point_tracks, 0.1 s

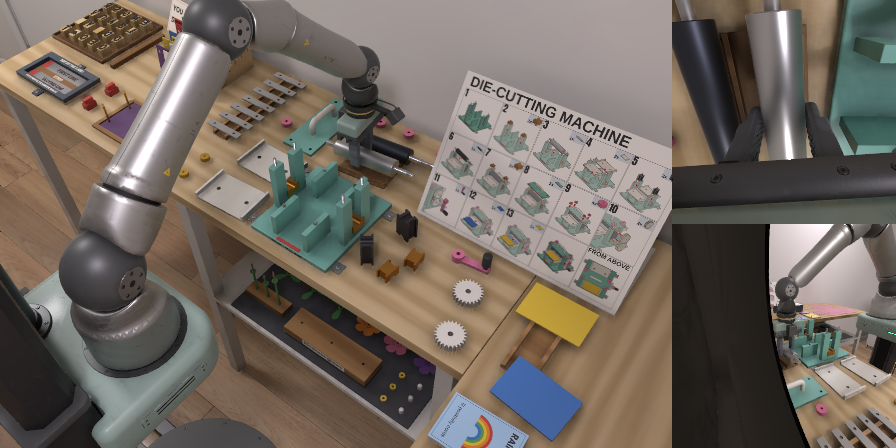R 55 -150 1389, 4 67 74, -54 64 -54, 37. Camera 981, -5 -67 -74
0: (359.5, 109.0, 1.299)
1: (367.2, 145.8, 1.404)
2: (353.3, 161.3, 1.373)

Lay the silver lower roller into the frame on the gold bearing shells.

0: (353.5, 94.7, 1.253)
1: (361.1, 135.1, 1.356)
2: (348.2, 148.3, 1.330)
